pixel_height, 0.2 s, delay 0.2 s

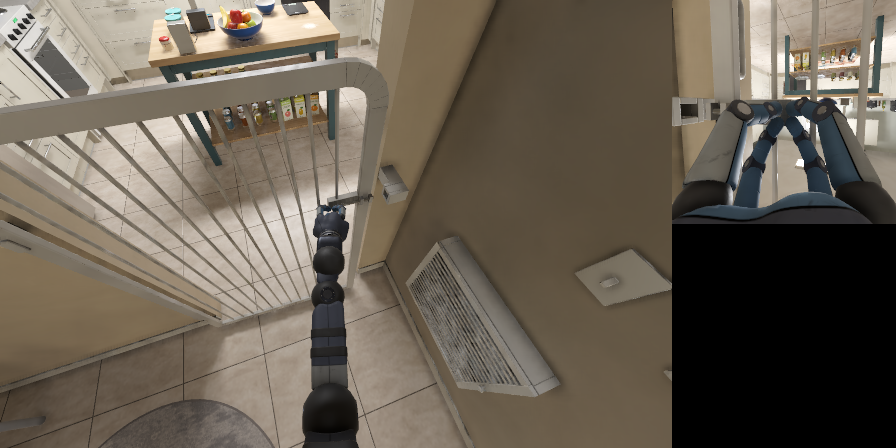R -13 620 427, 1 50 87, -70 -61 36, 12, tips 0 -14 146, 14 0 147, 0 14 146, -13 2 146. Base. Head 0 58. Camera 994, 0 85 53, 100 0 0

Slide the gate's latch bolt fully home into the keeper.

R343209373500500500501t500500500i500500501m500501501r498498500 B500500500 E500500
